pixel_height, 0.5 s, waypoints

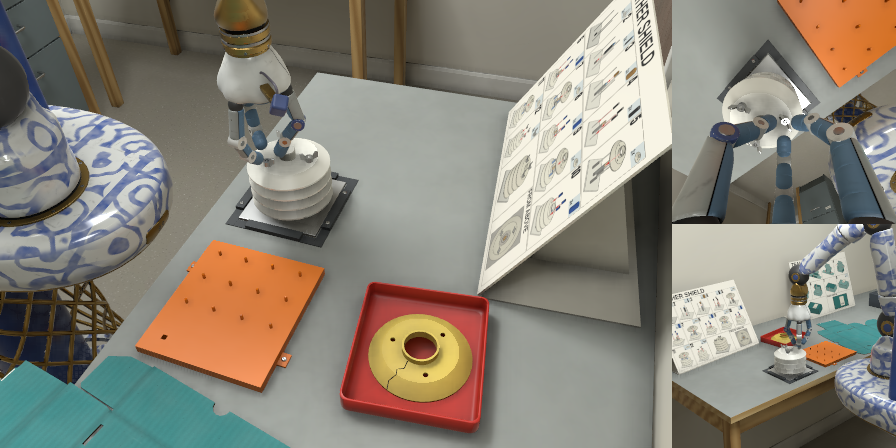R -125 496 676, 1 100 -1, -100 1 7, 21, tips 0 -18 147, 16 9 147, -16 9 147. Base. Camera 614, -4 69 72, 100 6 0

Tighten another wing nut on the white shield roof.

R266154106500500500490t500505500i495497500m505497500 B500500500
